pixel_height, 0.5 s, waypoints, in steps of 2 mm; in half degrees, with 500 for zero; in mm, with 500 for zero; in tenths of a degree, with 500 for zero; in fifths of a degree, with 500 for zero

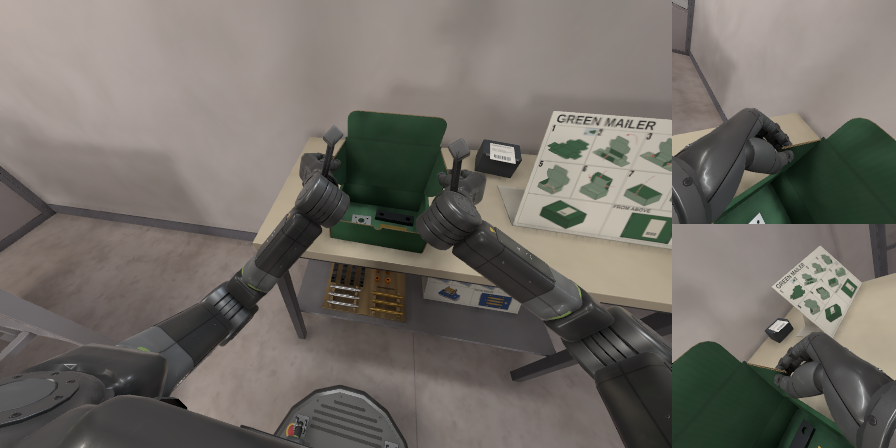R 249 320 447, -12 37 92, 99 -1 13, 0, tips 16 40 124, 21 53 125, 4 55 125, -13 56 121, -28 51 110. L -8 319 506, 52 37 77, 83 0 -56, 0, tips 15 -40 124, 21 -53 125, 3 -54 125, -13 -56 121, -28 -51 109. Base. Head 13 45. Camera 1385, -1 73 68, 100 1 0

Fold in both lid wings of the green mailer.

R430190520505501501500t500514495i499493497m500495498r500499500l500500500 L340178520504498497500t501485494i500507497m501507497r501503500l500500500 B500500500
